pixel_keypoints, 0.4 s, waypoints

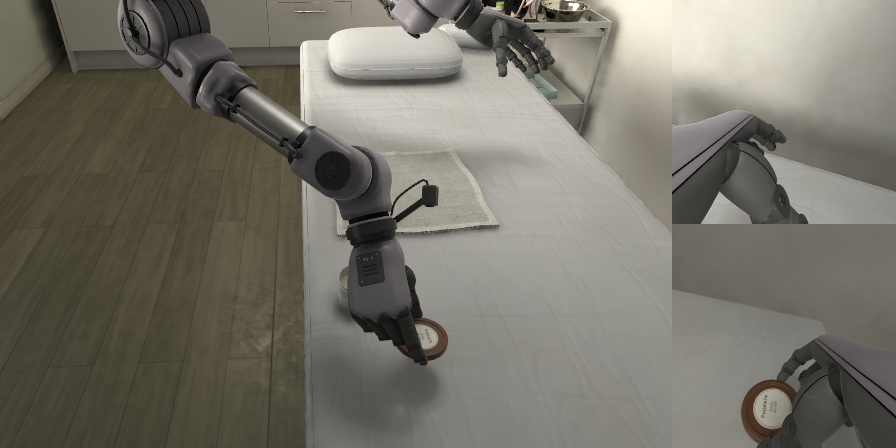R 103 148 701, 39 77 50, -15 59 -79, 47, tips 14 -1 124, 23 78 125, 5 45 63, -12 42 56, -28 40 51. L 371 -310 1060, 36 92 -14, -87 28 -41, 96, tips 15 12 123, 26 -105 124, 5 -106 125, -16 -106 122, -40 -102 103. Base. Camera 603, 0 -81 -59

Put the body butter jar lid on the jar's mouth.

R504491566538570554537609574t503524500i498481496m500500500r500500500l500500500 L662185500664271500707257500 B500500500
